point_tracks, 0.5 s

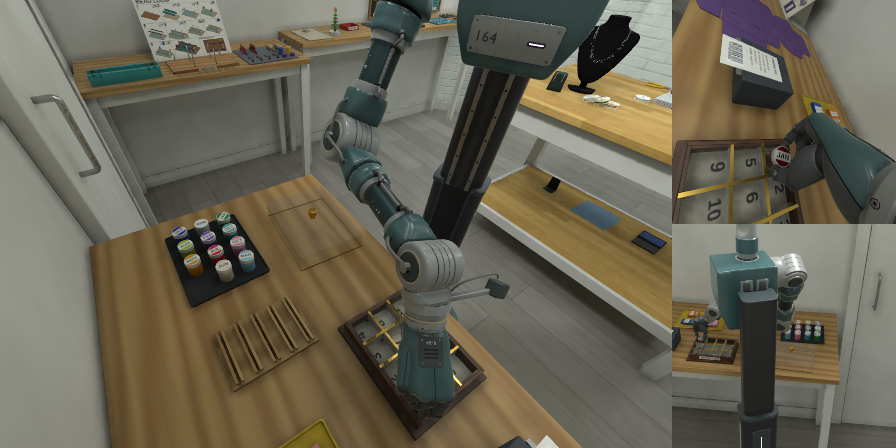R 138 270 499, -3 72 70, -1 70 -72, 16, tips 16 25 124, 16 67 125, 6 44 63, -10 42 56, -22 41 51. Base. Camera 586, 4 -72 -69
0: (441.6, 361.0, 0.416)
1: (419.4, 379.8, 0.512)
2: (423.6, 404.1, 0.486)
3: (0.016, 0.025, 0.124)
4: (0.016, 0.067, 0.125)
5: (0.006, 0.044, 0.063)
6: (-0.010, 0.042, 0.056)
7: (-0.022, 0.041, 0.051)
base: (0.000, 0.000, 0.000)

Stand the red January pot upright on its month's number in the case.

0: (441.1, 360.9, 0.416)
1: (418.7, 378.2, 0.514)
2: (423.5, 405.8, 0.485)
3: (0.016, 0.021, 0.125)
4: (0.015, 0.071, 0.125)
7: (-0.021, 0.040, 0.052)
